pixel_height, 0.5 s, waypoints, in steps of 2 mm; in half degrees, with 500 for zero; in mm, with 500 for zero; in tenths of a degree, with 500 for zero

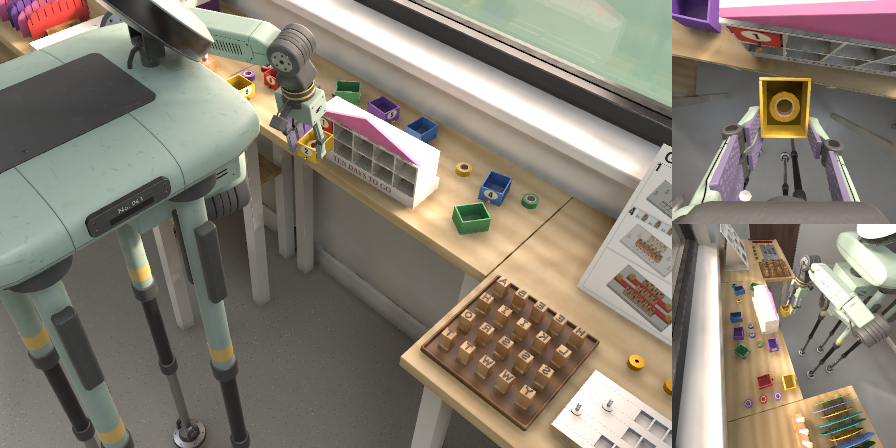R -40 849 1064, 11 98 16, 83 0 -56, 49. Base. Camera 1862, 1 71 70, 100 -2 0

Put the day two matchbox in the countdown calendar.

R321144505509500493497 B500500500
